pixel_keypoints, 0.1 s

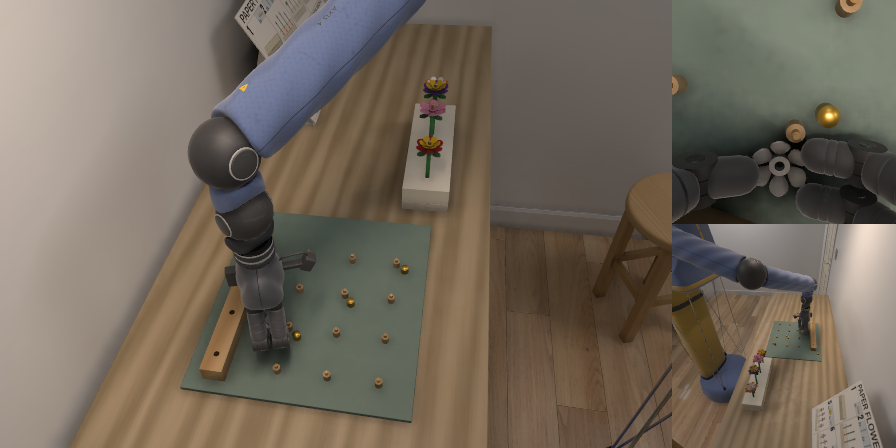R -104 168 970, 7 70 71, 13 70 -70, 23, tips 0 -27 159, 15 19 160, -15 19 160. Base. Camera 817, -6 -70 -71

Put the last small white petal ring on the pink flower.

R425581500436636498437664502t500503499i500499500m500500499
